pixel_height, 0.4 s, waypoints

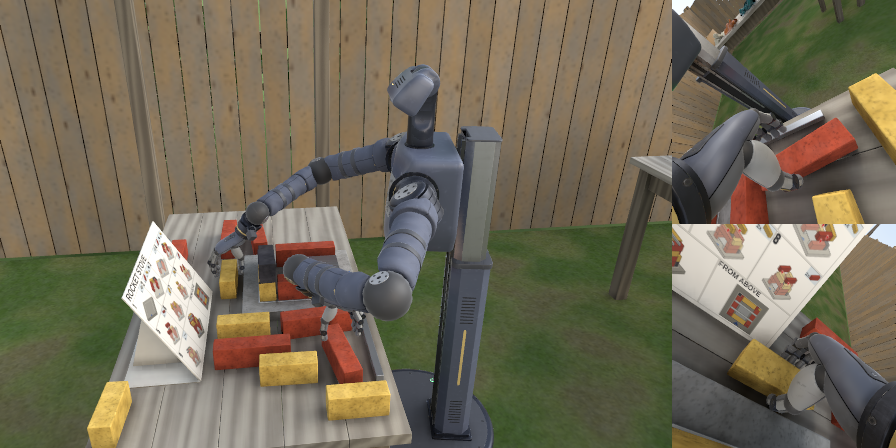R -345 891 1528, 0 100 0, -99 0 -13, 60, tips 15 9 124, 21 85 126, 4 84 125, -13 83 121, -27 84 109. L 16 843 1137, -1 100 0, -95 -1 -30, 72, tips 15 -3 125, 21 -90 125, 4 -90 125, -13 -90 121, -28 -93 108. Base. Camera 951, 0 43 90, 100 0 0

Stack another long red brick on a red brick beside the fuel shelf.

R228274047500500500487t500506500i500493500m500492500r500493500l500494500 L340332108500500500501t500500500i500500500m500500500r500500500l500501500 B500500500
